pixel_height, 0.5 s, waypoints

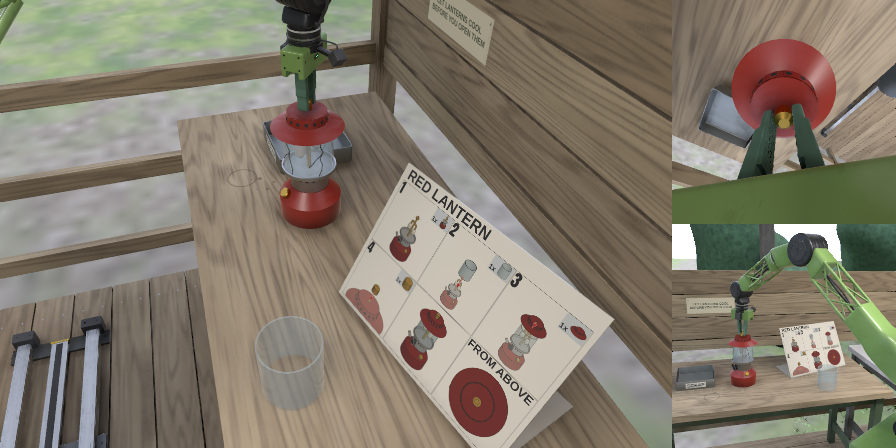R -60 525 953, 0 100 0, -39 0 -92, 22. Camera 800, 0 66 75, 100 0 0

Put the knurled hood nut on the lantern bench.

R306106275500442500478
